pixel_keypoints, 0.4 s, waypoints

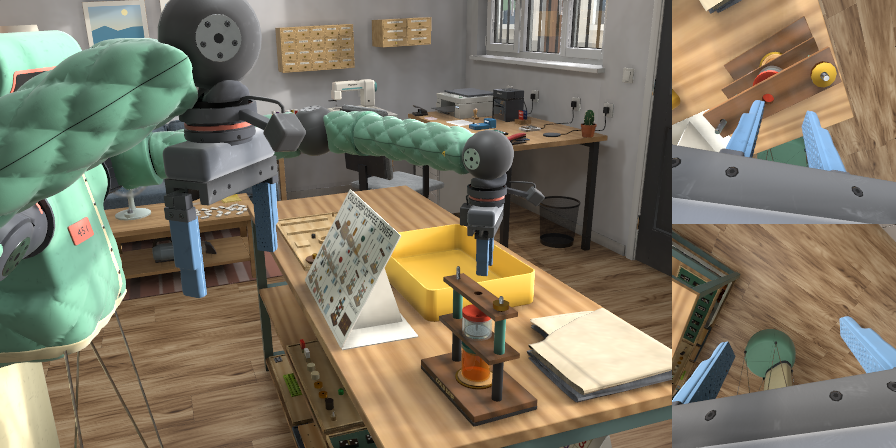R -100 35 608, 4 95 32, -45 30 -84, 110. L 278 75 1166, 5 94 32, -38 32 -87, 41. Base. Camera 742, -5 -95 -32

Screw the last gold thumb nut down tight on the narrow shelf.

R386371500 L605424607605515602605499604 B500500500
